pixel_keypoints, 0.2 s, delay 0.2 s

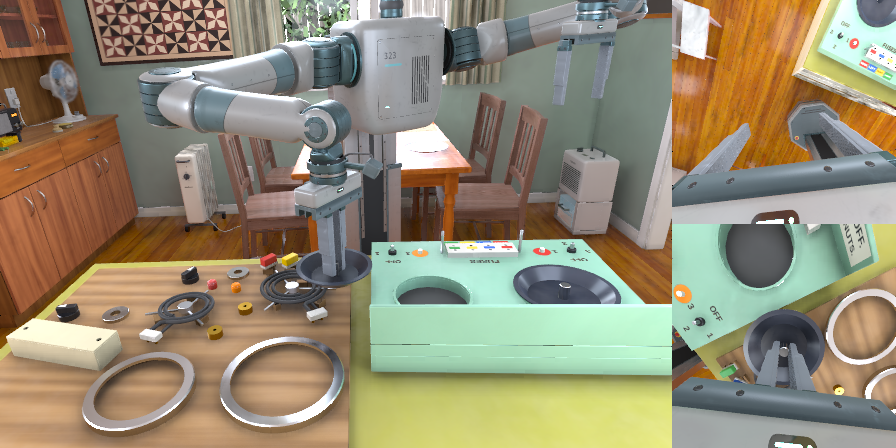R -4 77 818, 5 92 40, -61 35 -71, 17. L 581 -306 1061, 6 91 40, -89 23 -40, 128. Base. Camera 507, -5 -91 -40

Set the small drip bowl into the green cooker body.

R560467460563558454557565468 L748228500 B500500500
